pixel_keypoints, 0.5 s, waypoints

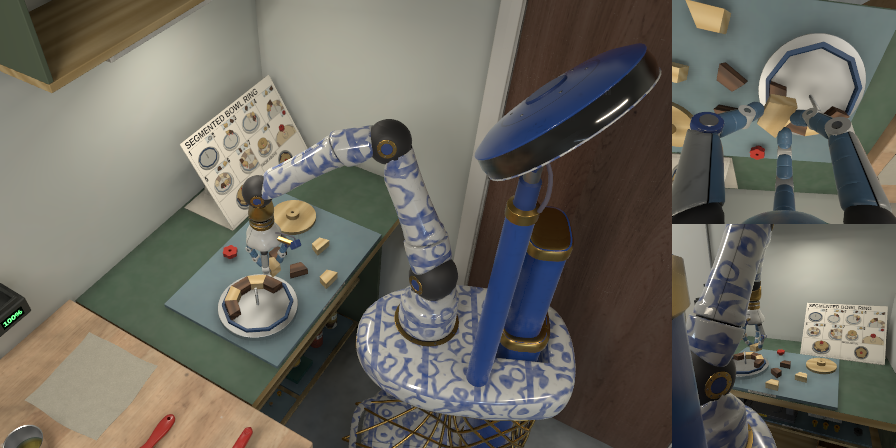R -175 103 1660, 1 71 71, -83 40 -39, 28, tips 0 -34 147, 13 9 146, -13 8 146. Base. Camera 1380, -1 -71 -70

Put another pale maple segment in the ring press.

R397573468406613470398626468t500505499i498498499m502496499 B500500500
